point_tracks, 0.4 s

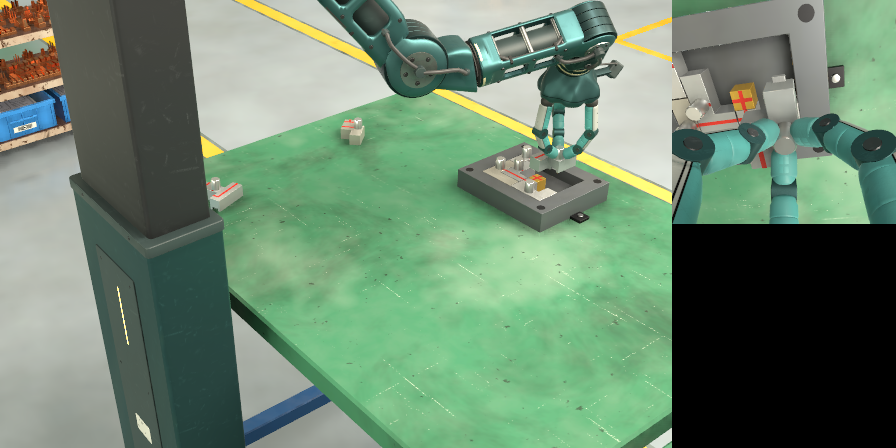R 365 -124 1497, 1 83 55, -4 55 -83, 10, tips 0 -13 152, 12 7 152, -11 6 152. Base. Camera 806, -2 -85 -53
0: (568.6, 79.1, 1.431)
1: (557.3, 142.5, 1.510)
2: (560.2, 151.2, 1.485)
3: (0.000, -0.013, 0.152)
4: (0.012, 0.007, 0.152)
5: (-0.011, 0.006, 0.152)
base: (0.000, 0.000, 0.000)

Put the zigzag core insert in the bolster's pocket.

0: (570.5, 79.2, 1.434)
1: (558.3, 141.1, 1.516)
2: (562.3, 152.7, 1.483)
3: (0.000, 0.013, 0.135)
4: (-0.019, -0.008, 0.127)
5: (0.019, -0.007, 0.130)
